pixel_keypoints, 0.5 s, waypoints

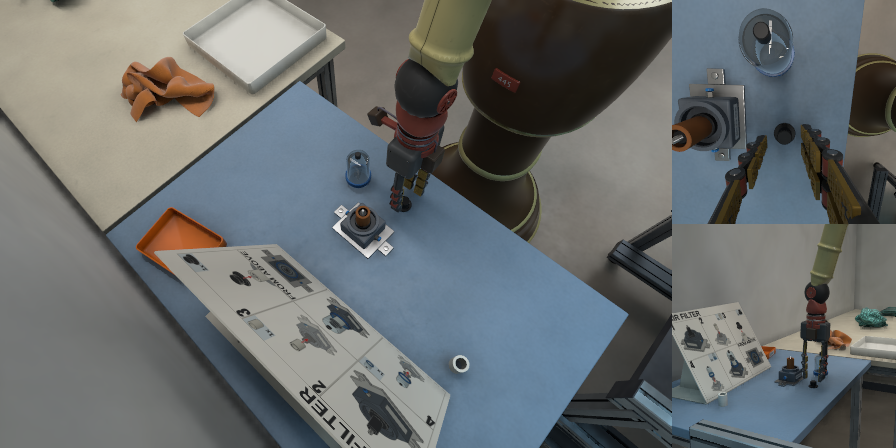R 138 -60 758, 7 45 89, 65 -70 31, 46. Base. Camera 717, -6 -42 -90

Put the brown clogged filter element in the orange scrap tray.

R577353405550435414584423401 B500500500
